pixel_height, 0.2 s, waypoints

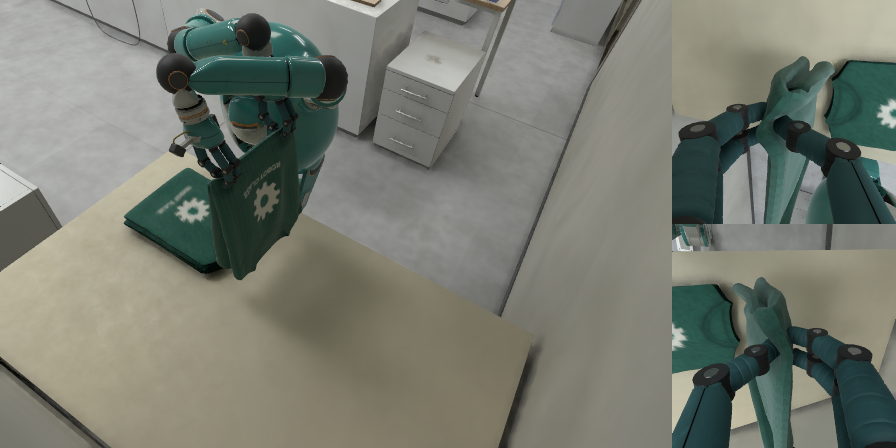R -75 676 851, 25 95 -16, 82 -30 -49, 3, tips 0 -10 145, 12 10 146, -12 10 147. L -191 681 685, 26 95 -15, -82 30 49, 2, tips 0 -2 142, 12 -20 146, -12 -21 145. Base. Camera 1098, 7 76 64, 100 -9 0

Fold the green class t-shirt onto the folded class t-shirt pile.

R280131422500500500497t500531480i500474487m500474486 L221177417500500500498t500476482i500524491m500521492 B503483500
